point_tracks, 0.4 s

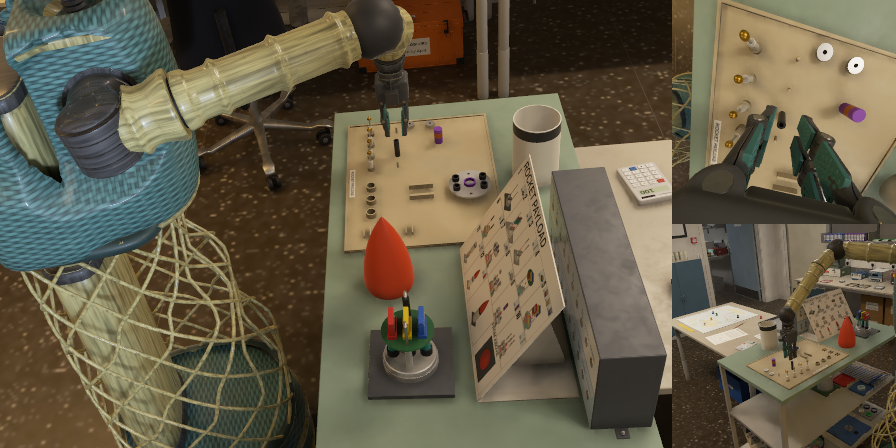R 154 -254 2123, 13 74 66, 99 -6 -13, 30. Base. Camera 1349, -13 -73 -67
0: (390.7, 84.7, 2.043)
1: (384.9, 125.0, 2.126)
2: (404.4, 123.5, 2.120)
base: (0.000, 0.000, 0.000)

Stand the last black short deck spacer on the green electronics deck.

0: (390.9, 97.0, 2.046)
1: (385.0, 136.8, 2.128)
2: (404.5, 135.4, 2.122)
